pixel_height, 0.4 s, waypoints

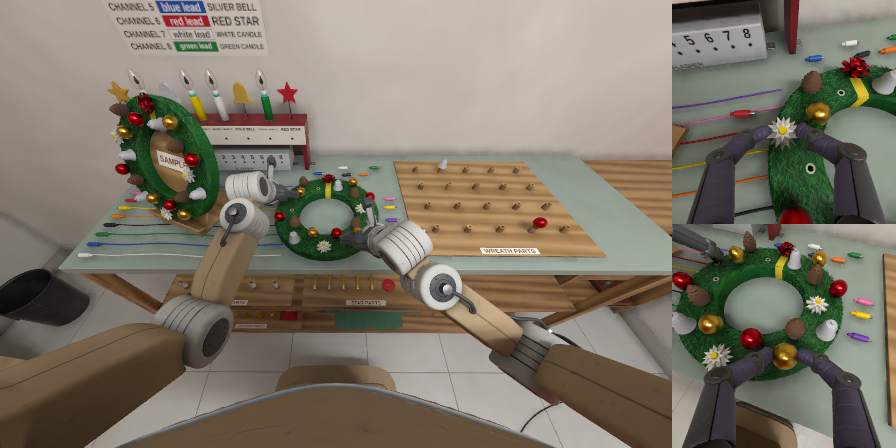R 56 467 358, -21 71 67, 95 1 30, 24, tips 0 -19 145, 0 21 146. L -162 479 519, 8 71 70, 99 0 -12, 28, tips 0 21 145, 0 -23 146. Base. Head 0 50. Camera 541, 0 77 64, 100 0 0

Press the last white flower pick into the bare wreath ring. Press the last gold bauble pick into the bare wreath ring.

R356233071500500500485t500514495i500477491 L283193063500500500485t500468484i500547471 B500500500
